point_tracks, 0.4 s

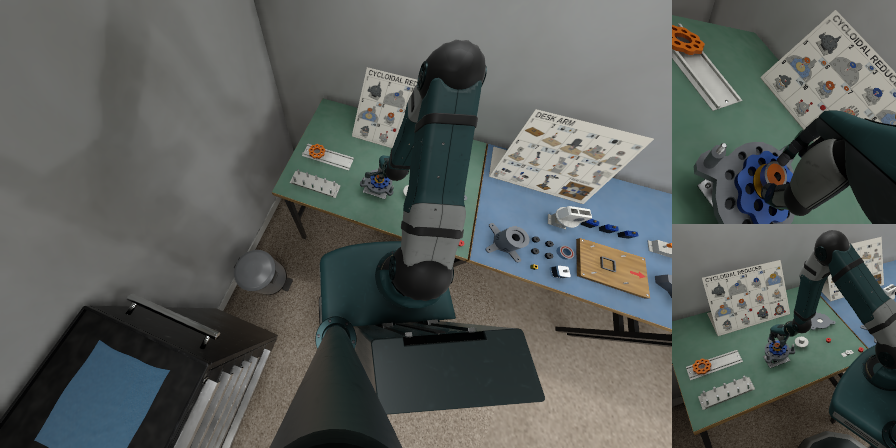R 189 -208 957, -3 37 93, 12 -92 37, 15, tips 15 25 124, 15 67 125, 7 44 63. Base. Camera 926, 0 -36 -93
0: (385.8, 156.3, 0.846)
1: (378.9, 177.9, 0.951)
2: (379.3, 171.0, 0.964)
3: (0.015, 0.025, 0.124)
4: (0.015, 0.067, 0.125)
5: (0.007, 0.044, 0.063)
base: (0.000, 0.000, 0.000)

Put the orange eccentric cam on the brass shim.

0: (385.3, 157.7, 0.853)
1: (378.6, 177.5, 0.961)
2: (378.9, 173.5, 0.968)
3: (0.016, 0.033, 0.122)
4: (0.016, 0.061, 0.124)
